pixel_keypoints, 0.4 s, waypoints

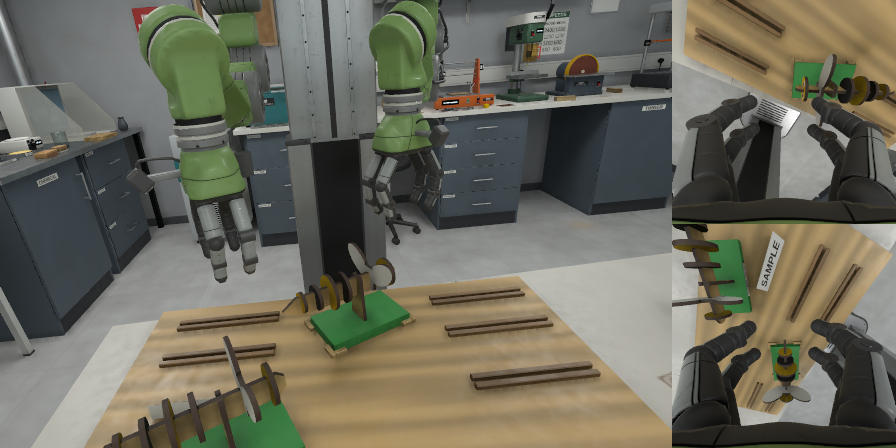R -147 43 516, 7 92 39, -47 -31 82, 60, tips 19 -38 146, 18 38 147, -18 38 146, -18 -38 147. L 114 -34 643, 7 92 38, -87 25 -43, 60, tips 19 38 147, 18 -38 147, -18 -38 147, -18 38 147. Base. Camera 442, -8 -92 -39

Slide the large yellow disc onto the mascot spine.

done
